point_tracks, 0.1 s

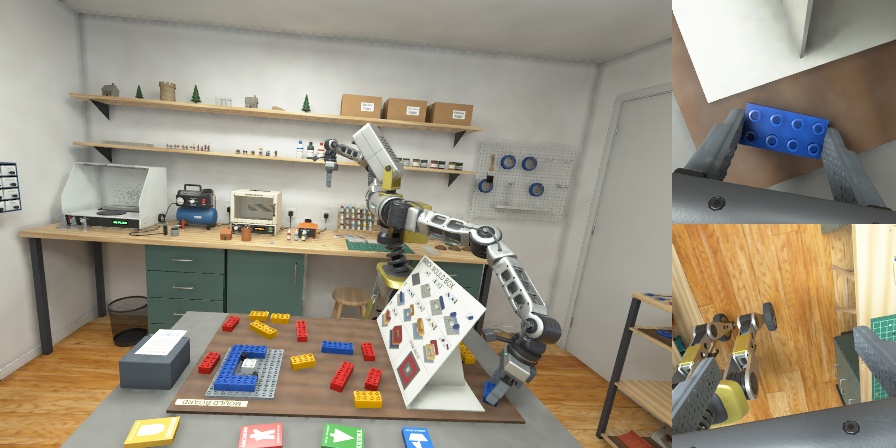R -41 -214 1652, -7 98 18, -7 -19 98, 110. L 400 424 778, -37 87 33, 49 -13 86, 62. Base. Camera 1379, 7 -98 -18
0: (329.0, 160.9, 1.630)
1: (328.0, 184.2, 1.589)
2: (326.9, 182.7, 1.716)
10: (518.4, 354.9, 0.738)
11: (492.5, 379.8, 0.814)
12: (491.1, 399.1, 0.742)
base: (0.000, 0.000, 0.000)

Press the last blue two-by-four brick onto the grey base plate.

0: (329.0, 160.9, 1.630)
1: (327.9, 184.2, 1.589)
2: (326.9, 182.7, 1.716)
10: (518.4, 354.8, 0.738)
11: (492.4, 380.8, 0.809)
12: (491.2, 397.8, 0.747)
